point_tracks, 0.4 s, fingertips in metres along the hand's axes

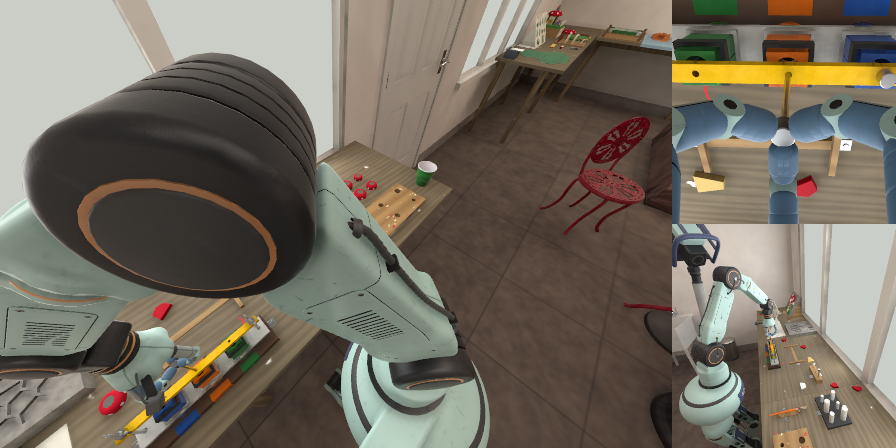R -326 290 462, 4 62 78, -96 24 -14, 9, tips 0 -13 132, 11 6 132, -11 6 132. Base. Camera 725, 0 -63 -78
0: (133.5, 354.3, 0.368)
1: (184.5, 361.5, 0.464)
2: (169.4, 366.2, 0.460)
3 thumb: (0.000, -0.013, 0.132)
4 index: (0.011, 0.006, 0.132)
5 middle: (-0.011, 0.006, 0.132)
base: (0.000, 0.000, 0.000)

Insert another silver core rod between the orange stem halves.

0: (135.7, 354.9, 0.372)
1: (183.3, 362.7, 0.467)
2: (173.2, 365.9, 0.464)
3 thumb: (0.000, -0.010, 0.130)
4 index: (0.005, 0.003, 0.128)
5 middle: (-0.006, 0.003, 0.128)
base: (0.000, 0.000, 0.001)
